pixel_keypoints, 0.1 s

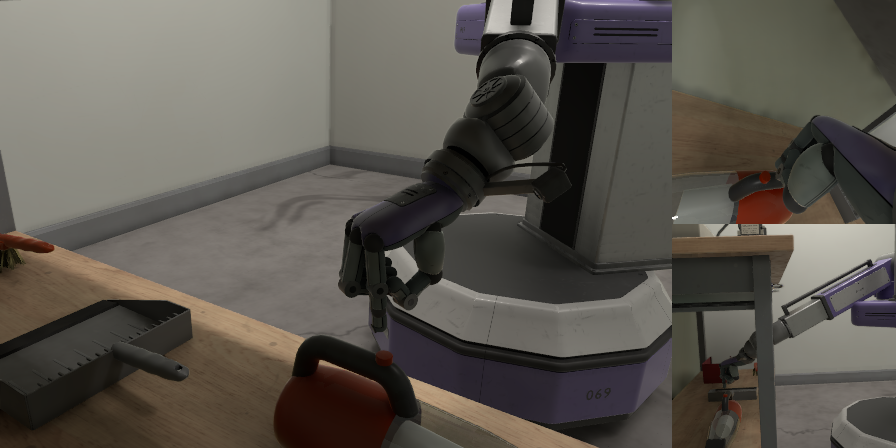R 41 88 501, -16 97 16, -89 -7 -44, 0, tips 22 45 80, 18 50 119, 6 37 88, -9 31 78, -20 32 71. Camera 438, 1 -94 -33

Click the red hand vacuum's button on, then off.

R568459502t500500500i500500500m500499499r500500500l501501501
